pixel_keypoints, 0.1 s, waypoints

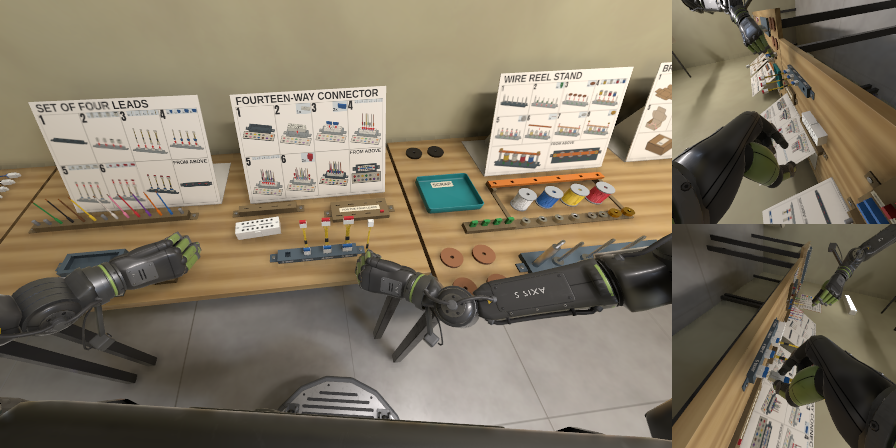R 73 84 626, -16 -41 90, -99 7 -15, 0, tips 15 36 124, 16 58 125, 7 45 62, -10 43 56, -22 42 51. L -325 50 580, -4 -40 92, -100 7 -1, 12, tips 15 -28 124, 16 -66 126, 6 -43 74, -10 -41 66, -21 -39 60. Base. Head 3 53. Camera 1421, 0 -61 -80

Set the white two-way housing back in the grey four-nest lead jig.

R505608503498556500493558501t503515495i503484494m500500500r500500500l501499500 L316580500341534500358532500t500500500i499500500m500500500r500500499l500500500 B500500500 E500499
